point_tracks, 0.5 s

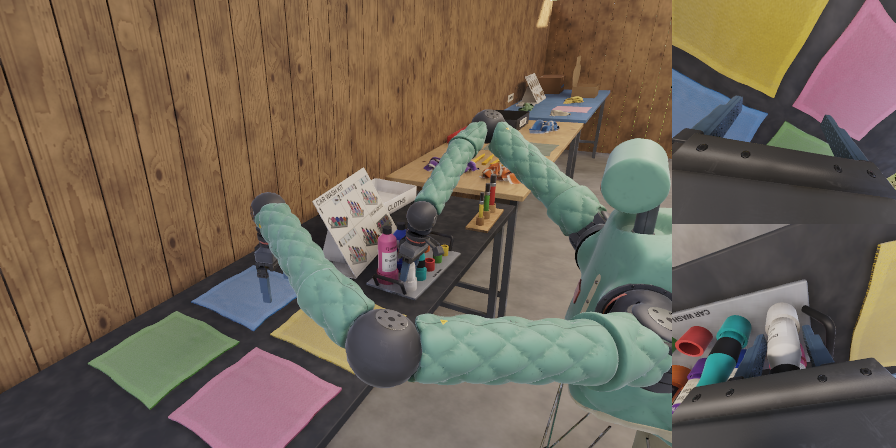R 228 155 1415, -11 86 50, -59 34 -73, 50. L -150 159 1154, 5 92 39, -32 39 -87, 110. Base. Camera 774, -5 -92 -39
0: (414.8, 240.2, 1.356)
1: (412.4, 267.5, 1.441)
2: (401.9, 276.9, 1.390)
10: (271.7, 242.6, 1.107)
11: (265.4, 297.9, 1.098)
12: (287.0, 272.4, 1.211)
base: (0.000, 0.000, 0.000)

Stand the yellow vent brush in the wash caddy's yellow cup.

0: (415.4, 226.6, 1.337)
1: (412.8, 255.1, 1.422)
2: (402.1, 264.1, 1.371)
10: (271.8, 242.5, 1.107)
11: (265.4, 297.9, 1.098)
12: (287.0, 272.4, 1.210)
